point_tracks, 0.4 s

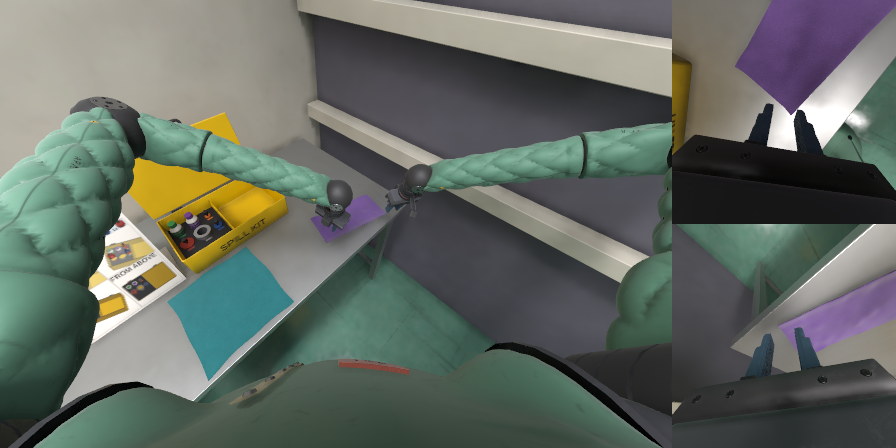R 223 -63 879, -16 36 92, -95 19 -24, 30. L -23 6 827, -13 42 90, 82 56 -14, 30. Base. Head -5 52. Camera 751, 0 -61 -79
0: (405.6, 192.0, 0.769)
1: (397.5, 205.8, 0.885)
2: (386.1, 208.1, 0.873)
10: (332.7, 209.1, 0.720)
11: (334.3, 228.3, 0.824)
12: (323.3, 220.7, 0.831)
base: (0.000, 0.000, 0.000)
head: (-0.090, 0.905)

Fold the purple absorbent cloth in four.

0: (403.9, 191.5, 0.761)
1: (395.1, 203.7, 0.880)
2: (386.5, 211.5, 0.860)
10: (331.5, 201.0, 0.731)
11: (335.1, 221.7, 0.834)
12: (322.3, 215.7, 0.840)
